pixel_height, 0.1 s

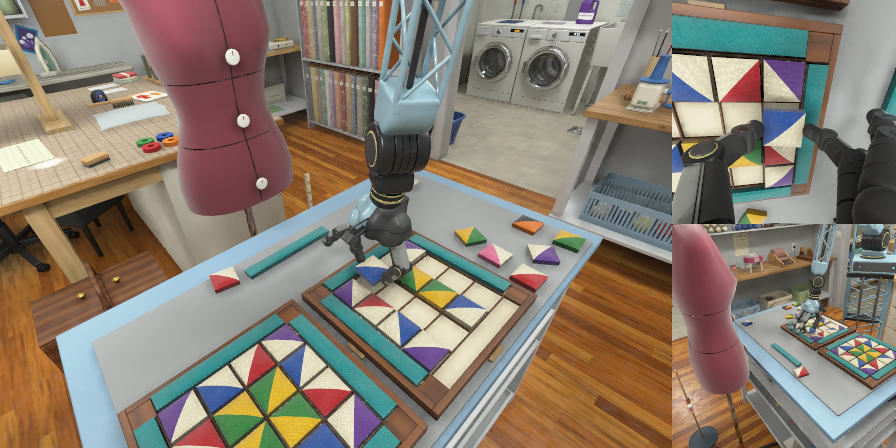R 54 491 531, -10 99 11, -66 -15 73, 52, tips 0 -39 176, 30 111 167, 0 36 178, -30 111 168. Base. Camera 563, -3 58 81, 100 5 0

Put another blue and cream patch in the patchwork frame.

R373265070500500499485t500503499i500500500m500495499r500500500 B500500500
